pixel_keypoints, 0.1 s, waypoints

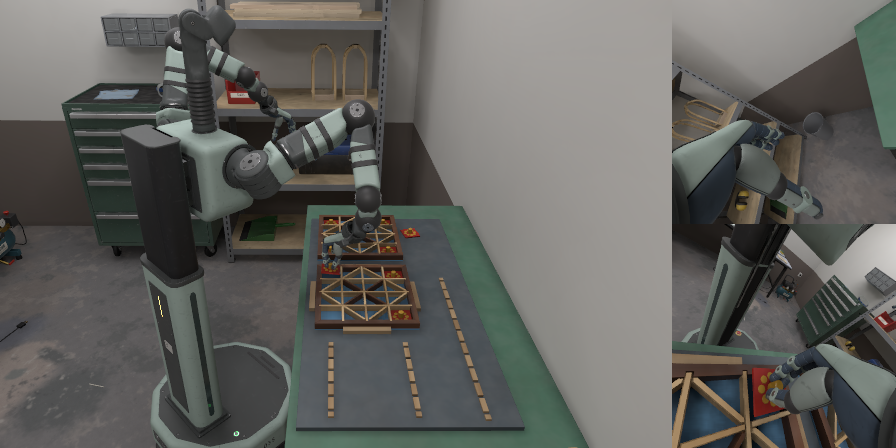R -14 115 1385, -12 92 38, -72 -34 61, 7, tips 13 29 105, 20 47 106, 5 49 105, -8 35 49. L -192 -327 1790, -1 88 48, -70 34 -63, 81, tips 13 10 103, 18 -89 104, 3 -89 105, -11 -90 102. Base. Camera 834, 1 -88 -48

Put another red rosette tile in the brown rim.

R500505504496564505492560501t501507498i499496499m500497499r500500500 L446319500 B500500500
